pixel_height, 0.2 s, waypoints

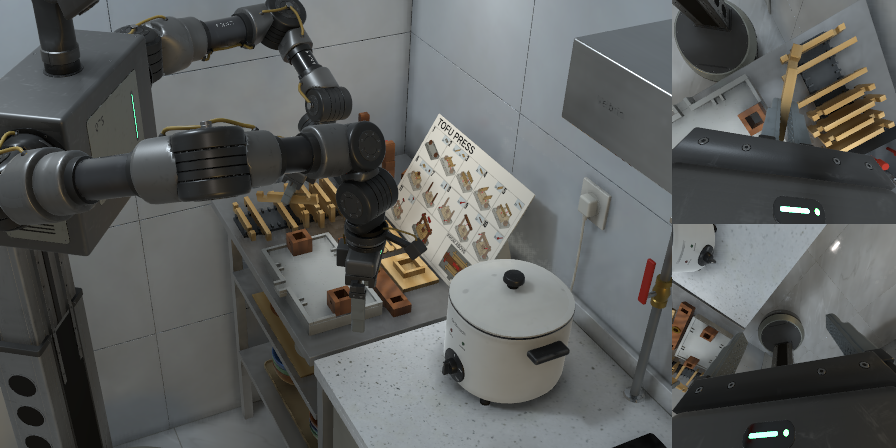R 49 943 1152, 0 100 0, -19 0 -98, 110. L -114 1166 1821, -36 93 12, 29 0 96, 11. Base. Camera 1316, 0 56 83, 100 0 0

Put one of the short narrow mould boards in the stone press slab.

R363300373 L296210140498465504489 B500500500
